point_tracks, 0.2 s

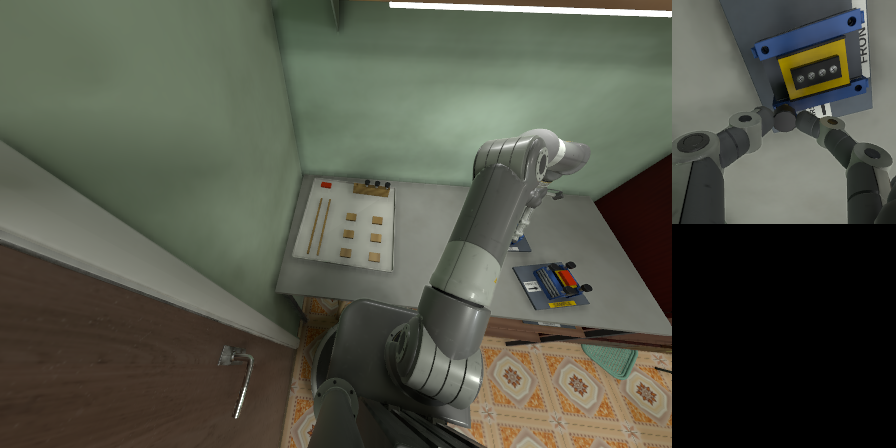R 662 -46 886, 0 53 85, -37 79 -49, 18, tips 0 -21 176, 30 126 155, 0 21 177, -30 126 155. Base. Camera 834, 0 -53 -85
0: (524.0, 191.7, 0.784)
1: (502.4, 207.7, 0.895)
2: (502.3, 215.1, 0.877)
3: (0.000, -0.021, 0.176)
4: (0.030, 0.126, 0.155)
5: (0.000, 0.021, 0.177)
6: (-0.030, 0.126, 0.155)
base: (0.000, 0.000, 0.000)

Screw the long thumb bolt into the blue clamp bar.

0: (524.4, 191.8, 0.782)
1: (504.1, 209.8, 0.888)
2: (501.2, 213.1, 0.879)
3: (0.000, -0.004, 0.169)
4: (0.030, 0.127, 0.155)
5: (0.000, 0.000, 0.168)
6: (-0.030, 0.127, 0.156)
base: (0.000, 0.000, 0.001)
